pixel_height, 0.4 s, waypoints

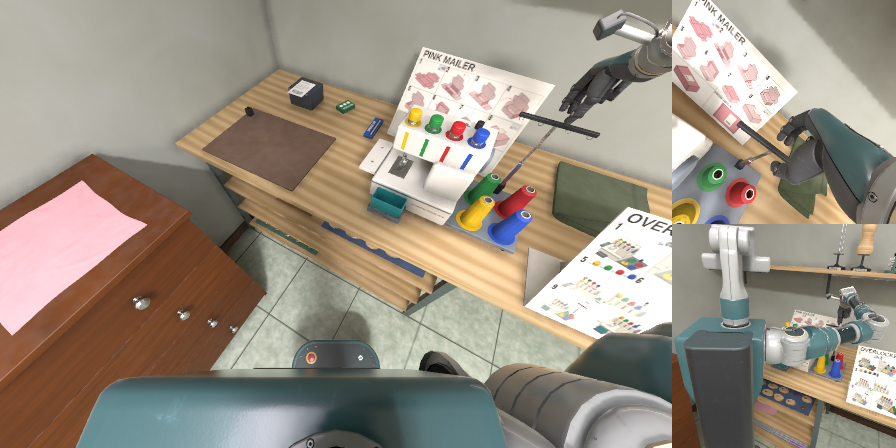R 531 307 479, 0 100 1, 43 -1 90, 32, tips 15 23 125, 24 70 126, 6 70 126, -10 40 66, -21 39 60. Base. Head 0 59. Camera 620, 0 86 52, 100 0 0

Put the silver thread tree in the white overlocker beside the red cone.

R584112346500500500499t500500500i500500500m500500500r500500500l500500500 B500500500
